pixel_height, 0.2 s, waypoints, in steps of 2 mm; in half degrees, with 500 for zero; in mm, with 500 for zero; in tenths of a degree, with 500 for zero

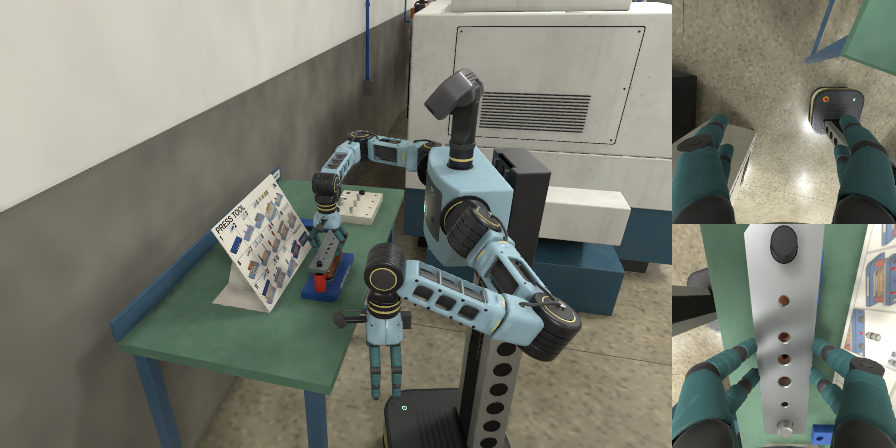R -44 761 1268, 0 100 1, -97 0 25, 51, tips 19 -33 131, 19 34 131, -19 34 131, -19 -33 131. L 71 657 657, 0 100 0, -1 0 100, 112, tips 19 66 131, 19 -66 131, -19 -66 131, -19 66 131. Base. Camera 1738, -1 47 88, 100 3 0

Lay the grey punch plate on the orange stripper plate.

R328250482500500500485t500522495i499464488m499464488r499534489 L382364540500500500500 B500500500
